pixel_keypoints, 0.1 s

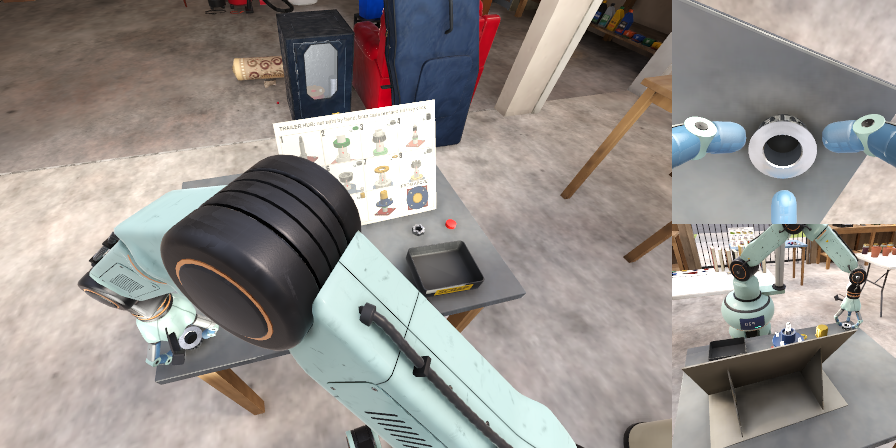R -307 234 620, 0 63 77, -100 6 -5, 56, tips 0 -36 137, 31 18 137, -31 18 138. Base. Camera 650, 0 -64 -77

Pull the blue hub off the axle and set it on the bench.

R316613430365650441324656440t500500500i500500500m499500501 B500500500
